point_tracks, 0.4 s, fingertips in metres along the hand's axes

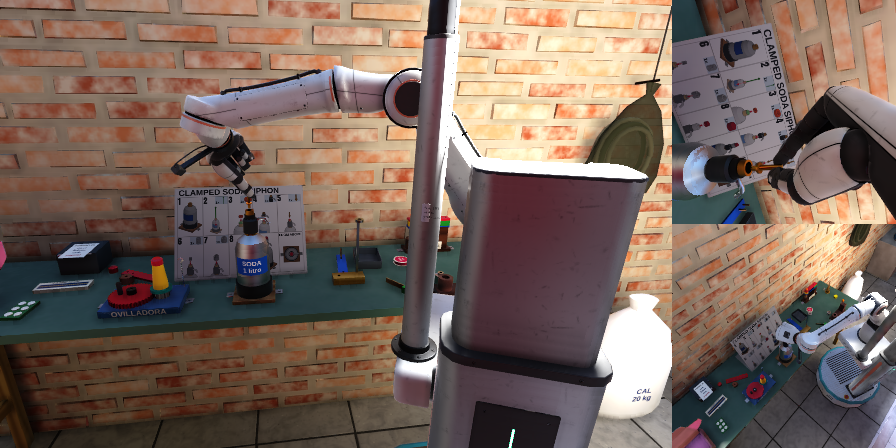R -241 -91 1045, 43 64 64, -53 -39 75, 0, tips 21 53 177, 23 77 178, 9 63 92, -14 59 82, -31 59 74. Base. Camera 586, 1 -94 -33
0: (218.3, 156.3, 0.969)
1: (247.3, 190.6, 1.038)
2: (244.7, 188.2, 1.053)
3 thumb: (0.021, 0.053, 0.177)
4 index: (0.023, 0.077, 0.178)
5 middle: (0.009, 0.063, 0.092)
6 ring: (-0.014, 0.059, 0.082)
7 little: (-0.031, 0.059, 0.074)
base: (0.000, 0.000, 0.000)

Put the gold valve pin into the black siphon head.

0: (218.3, 156.9, 0.969)
1: (247.1, 191.2, 1.039)
2: (244.4, 188.8, 1.054)
3 thumb: (0.022, 0.060, 0.175)
4 index: (0.024, 0.071, 0.176)
5 middle: (0.009, 0.062, 0.092)
6 ring: (-0.015, 0.060, 0.082)
7 little: (-0.030, 0.059, 0.074)
